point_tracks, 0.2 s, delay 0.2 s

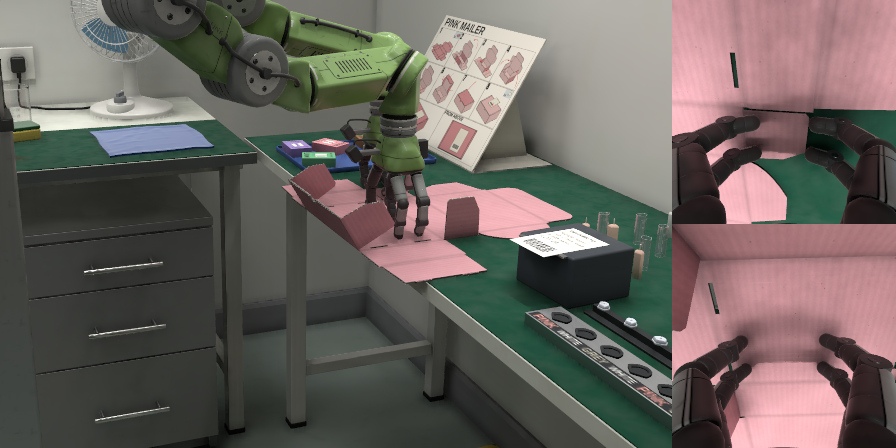R 100 -6 1601, -1 94 33, -40 -31 87, 79, tips 19 -48 147, 18 47 146, -18 48 147, -18 -48 146. L 96 -58 1806, 3 97 23, -39 -20 90, 47, tips 18 31 130, 18 -32 131, -18 -32 130, -18 31 130. Base. Camera 1281, 2 -95 -32
0: (396.7, 149.8, 1.561)
1: (408.2, 228.5, 1.558)
2: (381.6, 210.5, 1.644)
3: (0.019, -0.048, 0.147)
4: (0.018, 0.047, 0.146)
5: (-0.018, 0.048, 0.147)
6: (-0.018, -0.048, 0.146)
10: (384.7, 128.8, 1.778)
11: (377.9, 189.0, 1.836)
12: (393.6, 195.2, 1.776)
13: (0.018, 0.031, 0.130)
14: (0.018, -0.032, 0.131)
15: (-0.018, -0.032, 0.130)
16: (-0.018, 0.031, 0.130)
base: (0.000, 0.000, 0.000)

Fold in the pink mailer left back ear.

0: (395.4, 160.1, 1.566)
1: (406.8, 239.3, 1.560)
2: (379.2, 220.0, 1.650)
4: (0.018, 0.052, 0.147)
5: (-0.018, 0.047, 0.147)
6: (-0.018, -0.044, 0.148)
10: (387.5, 126.9, 1.768)
11: (381.7, 188.1, 1.821)
12: (395.1, 193.3, 1.770)
13: (0.018, 0.032, 0.131)
15: (-0.018, -0.032, 0.131)
16: (-0.018, 0.032, 0.131)
